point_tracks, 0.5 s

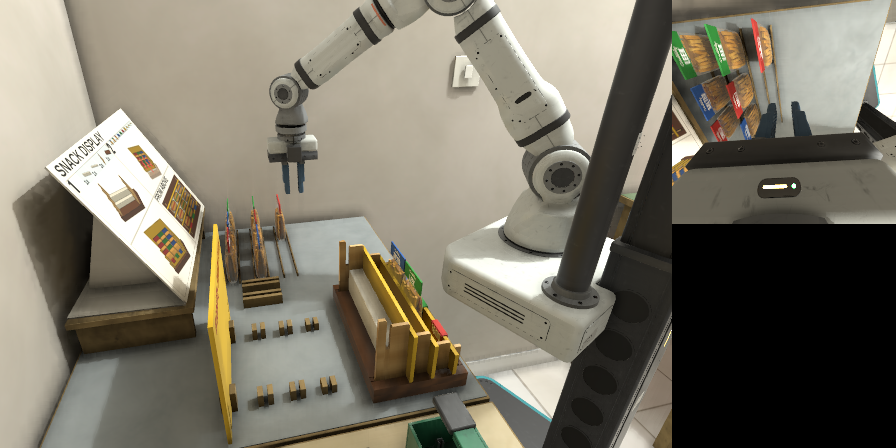R -101 -88 996, 0 90 45, 97 -10 21, 21. Base. Camera 537, 0 -89 -45
0: (290.6, 137.3, 0.943)
1: (284.5, 187.3, 0.992)
2: (301.5, 185.9, 1.001)
base: (0.000, 0.000, 0.000)

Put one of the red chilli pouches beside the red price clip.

0: (273.3, 136.3, 1.009)
1: (268.1, 183.1, 1.058)
2: (284.9, 181.7, 1.067)
